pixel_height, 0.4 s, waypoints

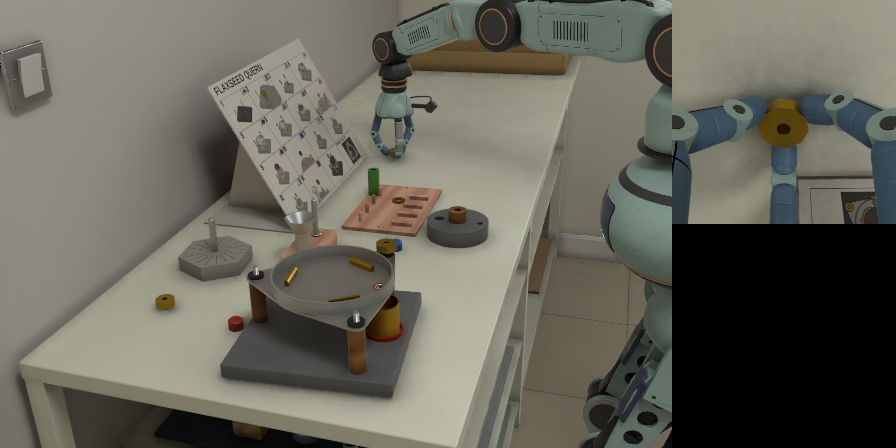R 112 628 1799, 0 100 0, -77 0 -64, 25, tips 0 -20 146, 18 10 145, -18 10 145. Base. Camera 647, -2 41 91, 100 5 0

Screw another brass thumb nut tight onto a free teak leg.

R394136052500500500485t500513494i484491491m516491491 B500500500
